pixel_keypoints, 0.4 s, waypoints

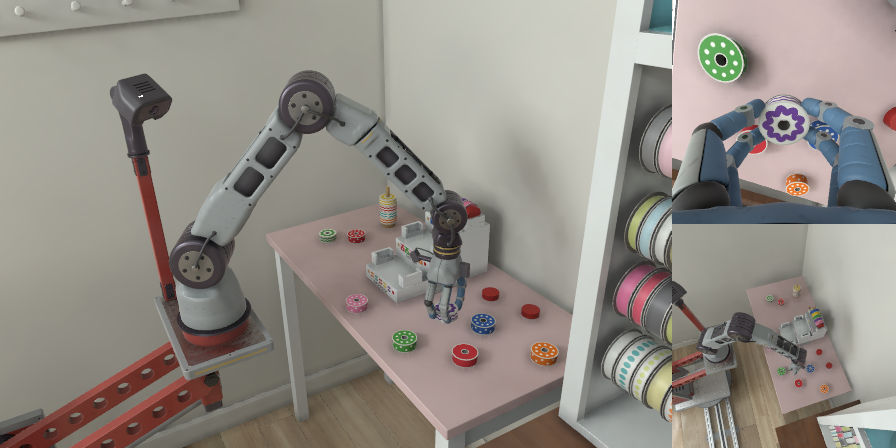R 256 199 1345, 6 90 44, 55 -40 73, 39, tips 18 -28 146, 18 27 145, -18 28 146, -18 -28 146. Base. Camera 856, -6 -90 -44

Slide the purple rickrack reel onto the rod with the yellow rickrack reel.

R598501536593573539601561530t500512497i500484496m500483495r500518495 B500500500
